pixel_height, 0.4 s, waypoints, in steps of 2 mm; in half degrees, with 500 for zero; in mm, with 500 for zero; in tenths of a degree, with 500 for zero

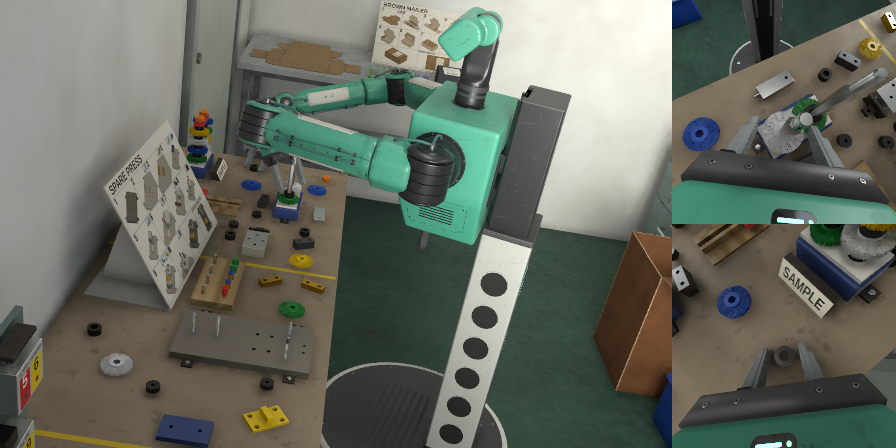R -105 955 2175, -31 82 -49, -84 1 55, 42. L 13 900 1960, 42 82 -39, -68 0 -74, 73. Base. Camera 1771, 7 46 89, 99 -15 0

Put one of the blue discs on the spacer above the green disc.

R253164408500500500500 L286173444499494501500 B500500500
